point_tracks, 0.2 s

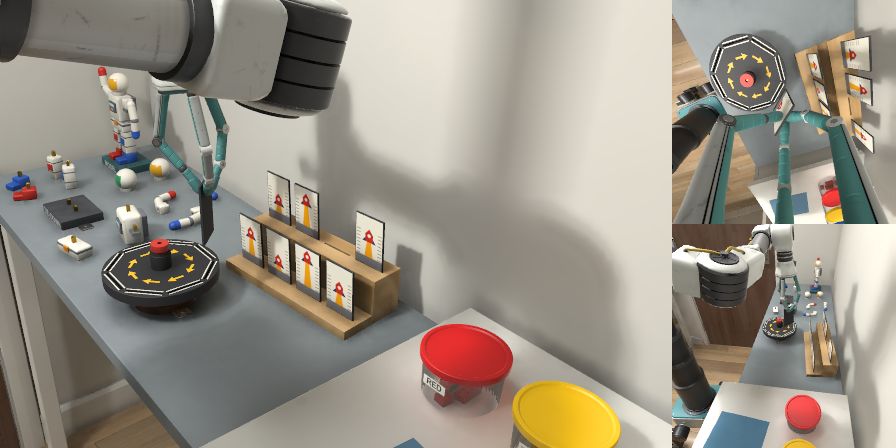R -187 -54 951, 9 90 44, 99 -4 -13, 0, tips 0 -7 199, 4 3 199, -4 3 199. Base. Camera 583, 4 -89 -45
0: (189.0, 103.9, 0.899)
1: (198.0, 185.8, 0.953)
2: (211.5, 185.1, 0.950)
3: (0.000, -0.007, 0.199)
4: (0.004, 0.003, 0.199)
5: (-0.004, 0.003, 0.199)
base: (0.000, 0.000, 0.000)

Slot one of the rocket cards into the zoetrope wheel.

0: (190.2, 126.9, 0.913)
1: (193.2, 206.5, 0.968)
2: (218.3, 205.4, 0.963)
3: (0.000, 0.009, 0.193)
4: (-0.015, -0.009, 0.189)
5: (0.017, -0.010, 0.189)
